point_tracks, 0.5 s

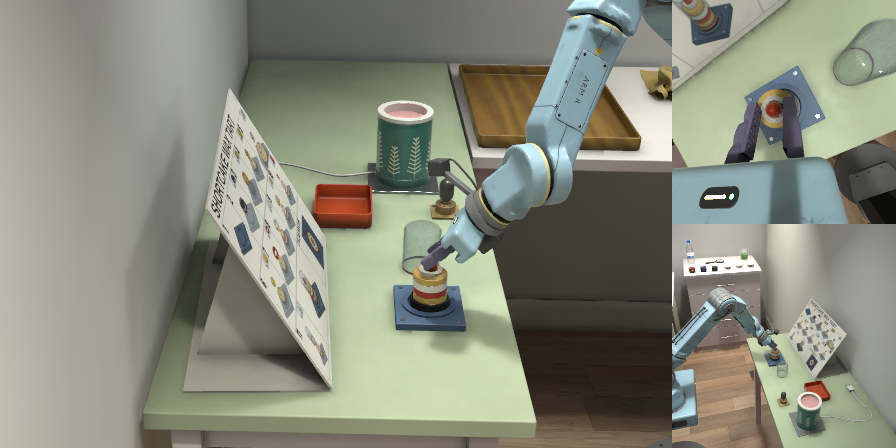R 145 39 1439, -64 54 54, 34 -42 84, 27. Camera 782, 1 -89 -46
0: (495.8, 203.7, 1.374)
1: (430.9, 257.1, 1.419)
2: (439.2, 242.7, 1.458)

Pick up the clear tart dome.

0: (495.1, 161.6, 1.418)
1: (431.0, 223.0, 1.447)
2: (445.7, 199.1, 1.519)
